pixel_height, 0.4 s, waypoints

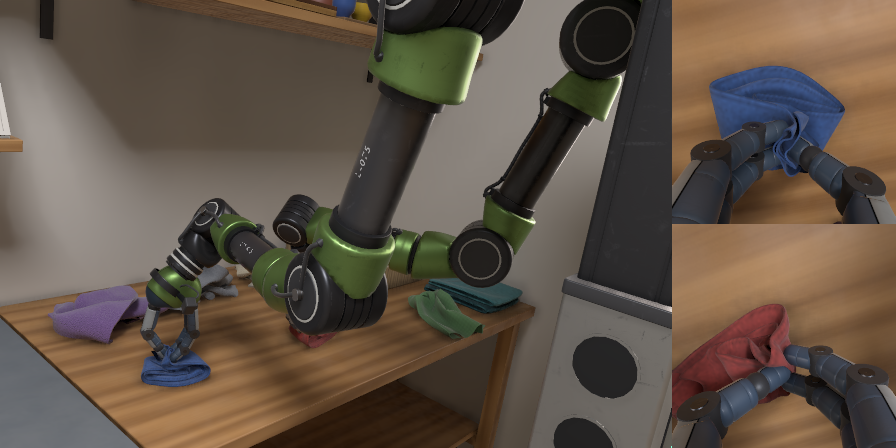R -4 495 1156, -12 99 5, -83 -7 -55, 0, tips 0 -4 140, 12 8 145, -12 4 144. L -224 493 962, 0 100 0, -88 0 -47, 0, tips 0 7 146, 12 -5 147, -12 -5 147. Base. Camera 533, 3 23 97, 99 -13 0

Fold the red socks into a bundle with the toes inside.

R310307064496470507500t500515492i500484493m500489494 L168350040500500500500t500472483i500521489m500523487 B501500500
